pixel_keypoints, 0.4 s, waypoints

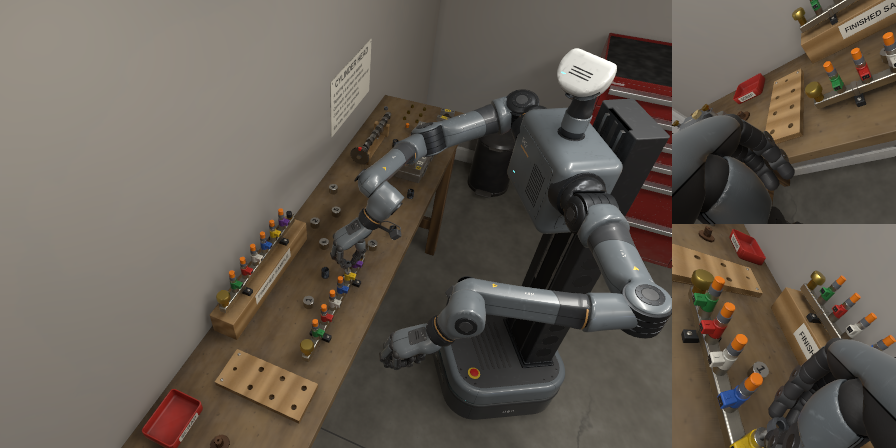R 35 106 1410, -1 71 70, -96 19 -20, 9, tips 17 33 123, 25 58 125, 6 58 124, -14 43 57. L 157 309 1153, 1 71 71, 100 -3 2, 41, tips 17 -18 124, 26 -75 124, 6 -76 125, -13 -40 67. Base. Camera 1194, 0 -71 -71

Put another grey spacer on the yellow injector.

R511514506514557505508559506t502518494i499489496m500492496r500500500 L572655500580698500554700500t500500500i500501500m500500499r500500500 B500500500
